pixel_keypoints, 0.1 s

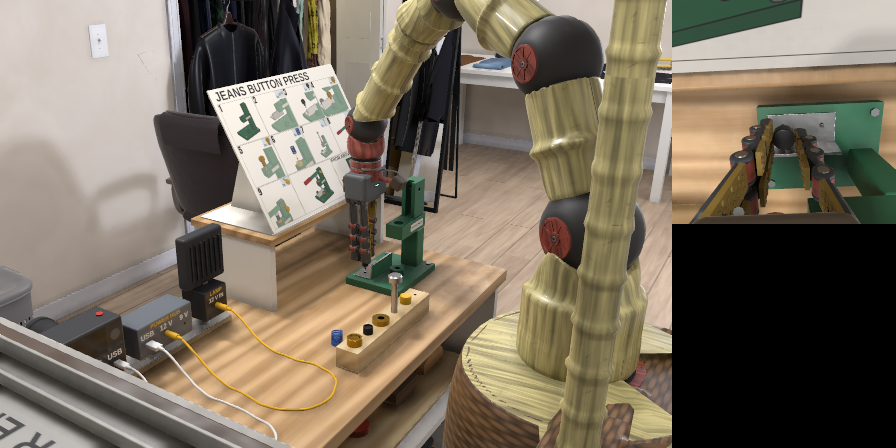R 63 56 1516, 1 94 35, 55 -30 78, 23. Base. Camera 668, 0 -93 -36

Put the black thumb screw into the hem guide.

R528461501524544504532537499
